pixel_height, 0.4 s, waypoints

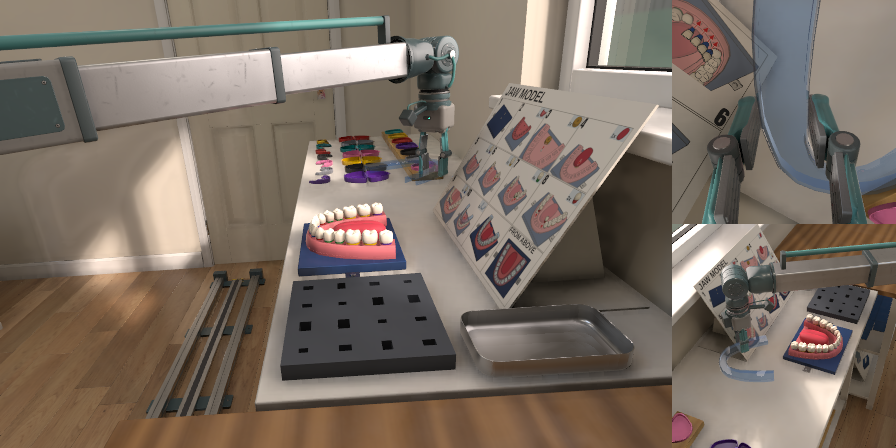R 196 239 928, 0 100 0, -74 0 67, 33. Base. Camera 338, -2 36 93, 100 6 0

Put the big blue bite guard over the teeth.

R427163113499426499467 B500500500
